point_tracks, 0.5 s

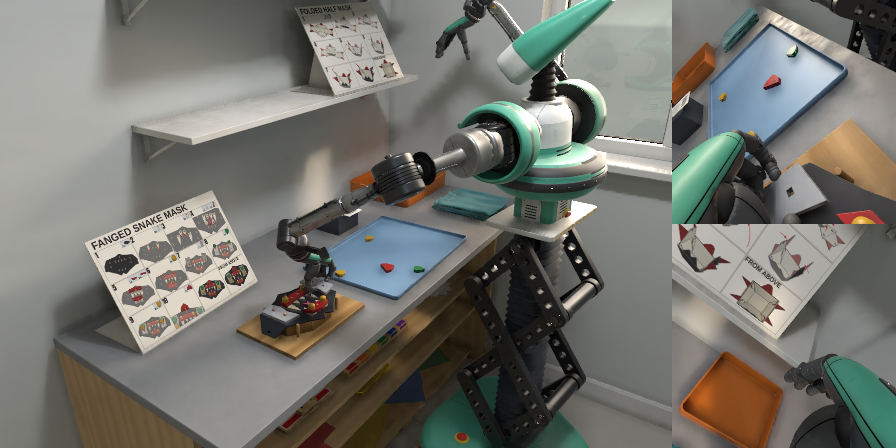R 410 -590 1979, 2 92 40, -78 -23 58, 96, tips 15 -12 123, 21 106 124, 4 106 125, -13 107 122, -28 104 102. L -43 173 1530, 0 90 43, -62 33 -71, 21, tips 18 -22 107, 17 -71 108, 7 -45 63, -10 -43 56, -22 -43 51. Base. Camera 827, -2 -92 -40
0: (454.1, 18.2, 1.931)
1: (467.2, 55.6, 1.945)
2: (437.4, 53.6, 2.013)
3: (0.015, -0.012, 0.123)
4: (0.021, 0.106, 0.124)
5: (0.004, 0.106, 0.125)
6: (-0.013, 0.107, 0.122)
7: (-0.028, 0.104, 0.102)
10: (318.6, 247.5, 1.479)
11: (314.2, 289.9, 1.515)
12: (323.9, 283.6, 1.545)
13: (0.018, -0.022, 0.107)
14: (0.017, -0.071, 0.108)
15: (0.007, -0.045, 0.063)
16: (-0.010, -0.043, 0.056)
17: (-0.022, -0.043, 0.051)
base: (0.000, 0.000, 0.000)

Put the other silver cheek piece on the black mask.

0: (454.1, 18.3, 1.931)
1: (467.3, 55.6, 1.946)
2: (437.4, 53.6, 2.013)
10: (318.6, 249.1, 1.481)
11: (315.9, 290.1, 1.523)
12: (322.1, 286.2, 1.541)
13: (0.017, -0.032, 0.104)
14: (0.018, -0.062, 0.105)
16: (-0.011, -0.043, 0.055)
